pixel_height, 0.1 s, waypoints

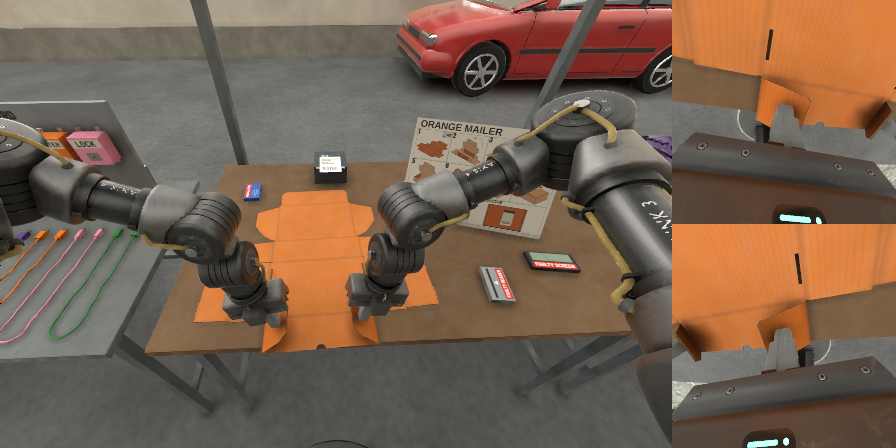R 61 559 286, -18 98 -2, 98 18 9, 0. L -132 560 270, 18 98 1, 98 -18 8, 0. Base. Camera 612, 0 70 71, 100 0 0

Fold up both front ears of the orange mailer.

R389290093502500484501 L243301092499500517500 B500500500
